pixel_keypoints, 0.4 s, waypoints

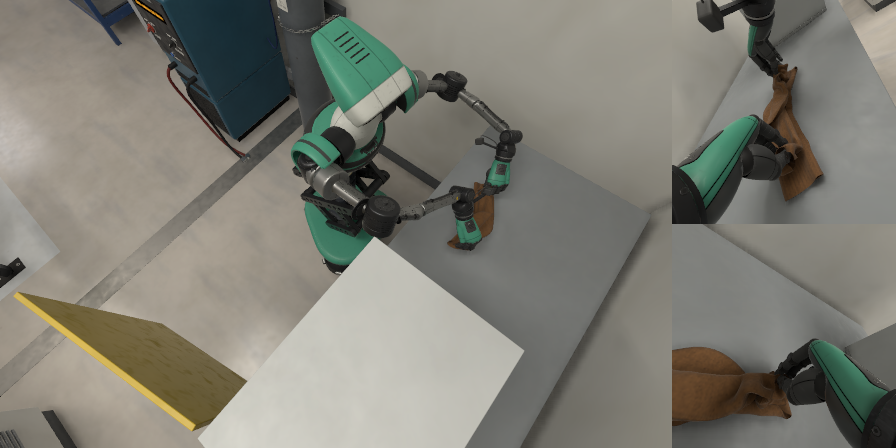R 481 65 1199, 7 43 90, 39 82 -42, 0, tips 16 50 120, 23 59 127, 6 55 127, -13 47 121, -27 49 109. L 597 -138 1297, 3 45 89, 23 -87 43, 0, tips 18 -52 119, 21 -60 127, 3 -47 122, -13 -47 122, -28 -49 109. Base. Camera 1993, -5 -40 -91

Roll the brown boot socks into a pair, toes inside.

R637506504625521504628528504t505530480i496471486m499486493r500500500l500500500 L658422504646445503646451503t503472481i498532485m502507496r500500500l500499500 B500500500
